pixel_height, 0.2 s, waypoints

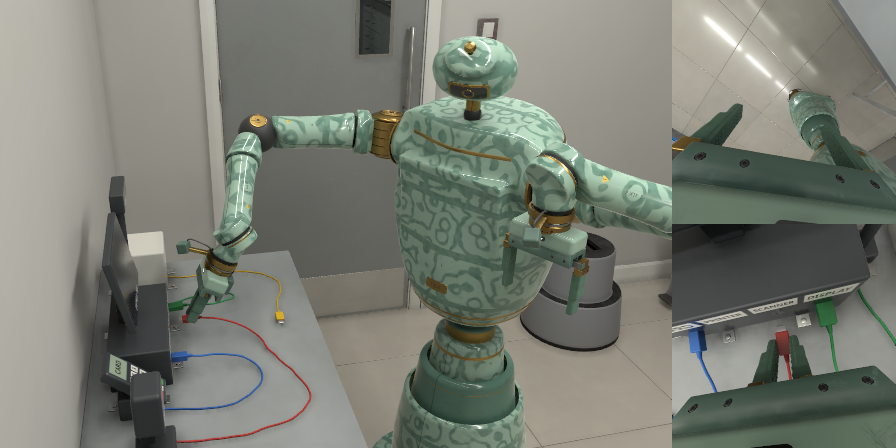R -305 831 1301, -48 87 -12, -24 0 97, 17. L 339 582 989, 0 100 0, -68 0 73, 110. Camera 886, 0 42 91, 100 -1 0

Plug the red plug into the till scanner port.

R188315052500500500483 L538291304500500500500
